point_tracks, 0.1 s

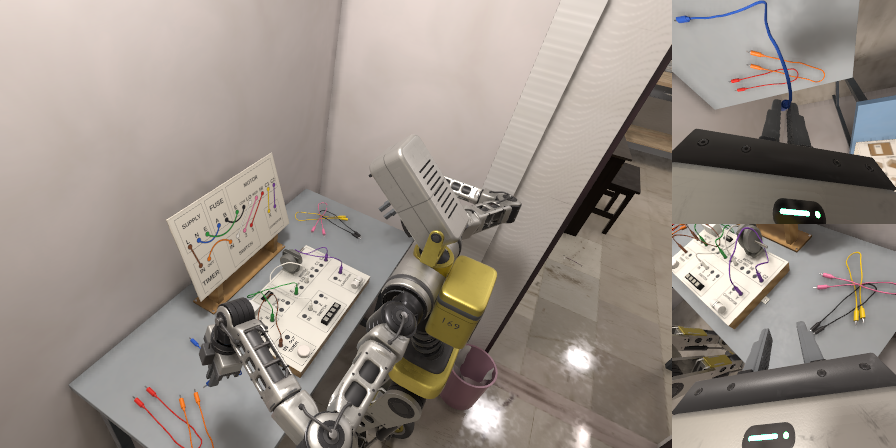R 186 -45 1577, -78 60 17, -34 -63 69, 36. L -278 347 934, -37 78 50, 47 62 -63, 10. Base. Camera 1960, 12 -76 -63
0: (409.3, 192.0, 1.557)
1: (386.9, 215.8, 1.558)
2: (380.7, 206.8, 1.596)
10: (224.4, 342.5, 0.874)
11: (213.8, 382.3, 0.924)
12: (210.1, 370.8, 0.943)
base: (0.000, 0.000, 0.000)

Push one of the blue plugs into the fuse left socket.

0: (409.3, 192.0, 1.557)
1: (386.9, 215.8, 1.557)
2: (380.8, 206.8, 1.596)
10: (227.3, 349.0, 0.839)
11: (223.5, 387.7, 0.898)
12: (218.9, 380.8, 0.909)
